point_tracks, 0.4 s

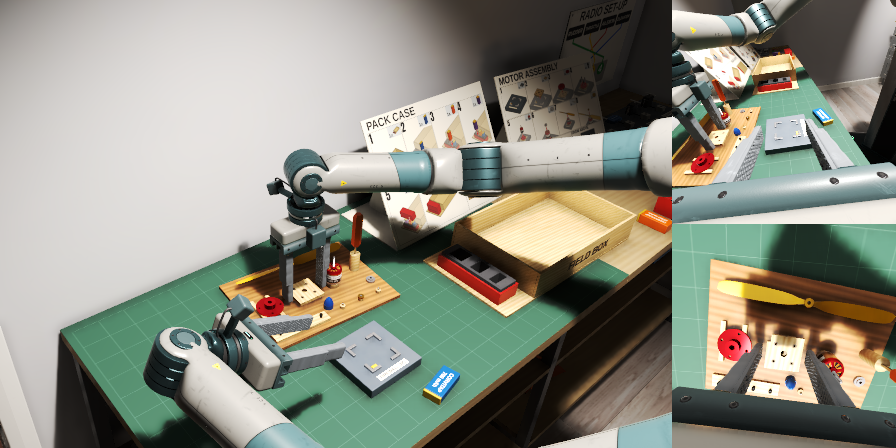R -63 126 1253, -4 83 55, 79 -31 52, 70. L -25 177 989, 69 0 72, 64 45 -62, 70. Base. Camera 835, 5 -83 -56
0: (304.3, 236.6, 1.187)
1: (284.8, 294.2, 1.230)
2: (321.6, 277.9, 1.277)
10: (260.0, 346.0, 0.903)
11: (337.6, 351.8, 0.961)
12: (301.9, 320.1, 1.017)
base: (0.000, 0.000, 0.000)

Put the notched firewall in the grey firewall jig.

0: (304.1, 237.4, 1.188)
1: (285.9, 294.4, 1.232)
2: (320.2, 279.2, 1.276)
10: (259.8, 346.1, 0.903)
11: (337.5, 351.9, 0.961)
12: (301.7, 320.2, 1.017)
